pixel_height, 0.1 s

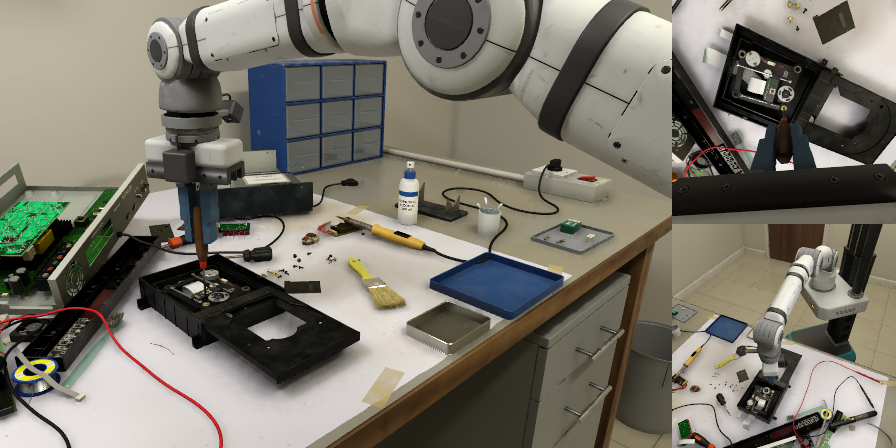R -172 239 642, 0 100 1, 96 0 -29, 15. Camera 363, 0 33 94, 100 -1 0

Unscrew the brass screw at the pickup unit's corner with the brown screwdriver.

R200231124500559500491
